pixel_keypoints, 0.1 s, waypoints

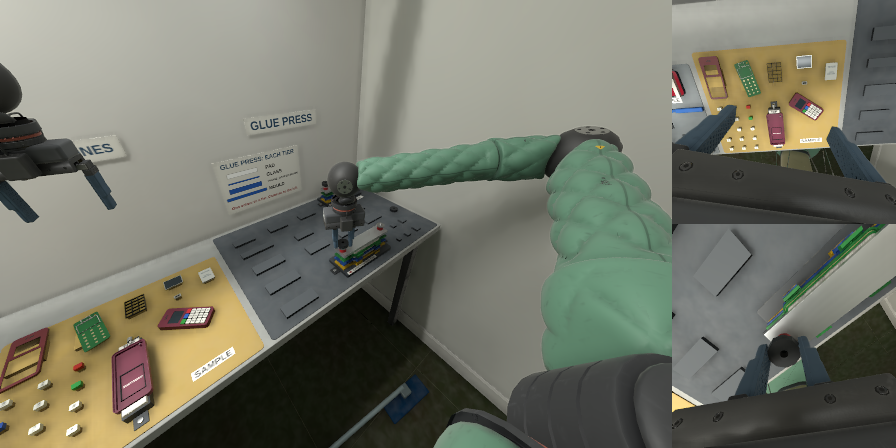R 21 57 685, 0 81 59, 98 -11 15, 34. L -511 -30 431, 0 81 58, 92 -22 31, 110. Base. Camera 552, 0 -81 -59

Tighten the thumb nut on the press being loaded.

R507477500499524514512529485 L186381501 B500500500
